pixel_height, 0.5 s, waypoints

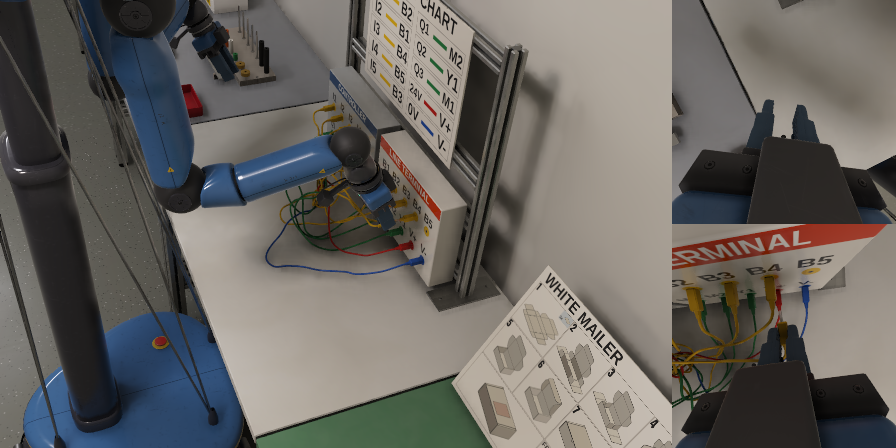R 151 1016 1219, 38 91 18, 43 0 -90, 11. L -222 1014 1782, 49 87 -10, -21 0 -98, 26. Base. Camera 1182, 3 65 76, 100 -5 0

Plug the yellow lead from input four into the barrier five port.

R399230159499505501489 L229071168 B500500500
